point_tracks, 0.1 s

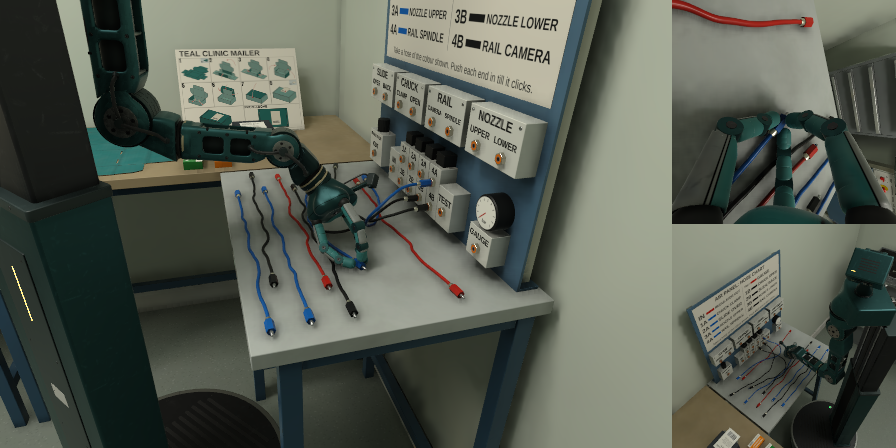R 39 60 815, 43 86 -26, -52 0 -85, 11, tips 0 -14 152, 10 6 151, -13 8 152. Base. Camera 444, 2 -89 -46
0: (328.5, 199.9, 0.846)
1: (360.5, 255.5, 0.828)
2: (352.5, 256.5, 0.801)
3: (0.000, -0.014, 0.152)
4: (0.010, 0.006, 0.151)
5: (-0.013, 0.008, 0.152)
base: (0.000, 0.000, 0.000)

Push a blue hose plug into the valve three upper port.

0: (328.6, 201.8, 0.848)
1: (359.0, 257.5, 0.825)
2: (353.8, 258.3, 0.808)
3: (0.000, -0.002, 0.146)
4: (-0.002, -0.001, 0.143)
5: (0.001, 0.000, 0.143)
